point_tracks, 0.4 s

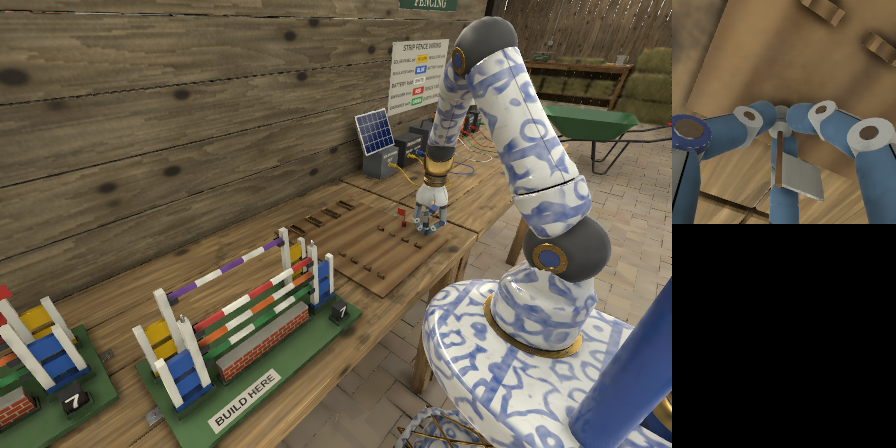R 274 12 969, 0 85 53, -74 -36 57, 11, tips 0 -14 147, 9 5 146, -13 8 147. Base. Camera 1407, 0 -85 -53
0: (431.7, 191.4, 0.905)
1: (429.8, 228.8, 0.961)
2: (420.7, 225.1, 0.978)
3: (0.000, -0.014, 0.147)
4: (0.009, 0.005, 0.146)
5: (-0.013, 0.008, 0.147)
base: (0.000, 0.000, 0.000)

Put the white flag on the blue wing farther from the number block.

0: (426.5, 183.1, 0.859)
1: (423.1, 222.3, 0.917)
2: (416.9, 219.9, 0.928)
3: (0.000, -0.009, 0.145)
4: (0.005, 0.003, 0.144)
5: (-0.008, 0.003, 0.144)
